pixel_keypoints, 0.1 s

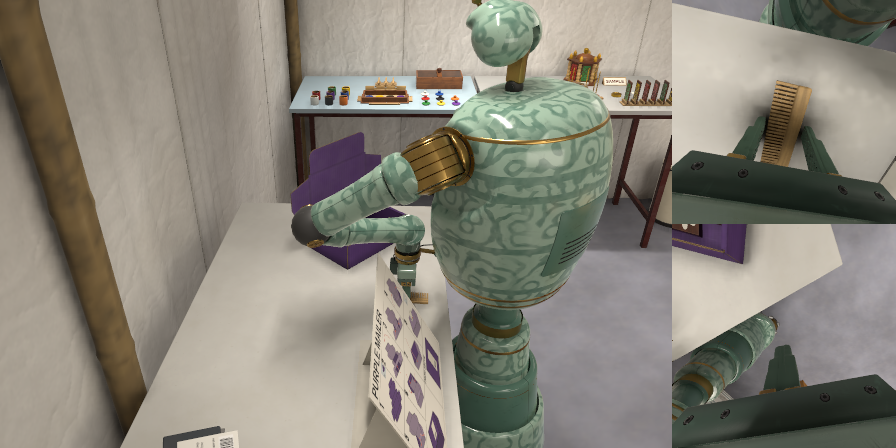R 385 -122 1738, 2 86 51, 36 -48 80, 0. L 192 194 1554, 4 86 51, -14 51 -85, 51. Base. Camera 982, -3 -86 -51

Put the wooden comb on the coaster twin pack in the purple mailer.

R628384500 L570550501568616503569595498 B500500500
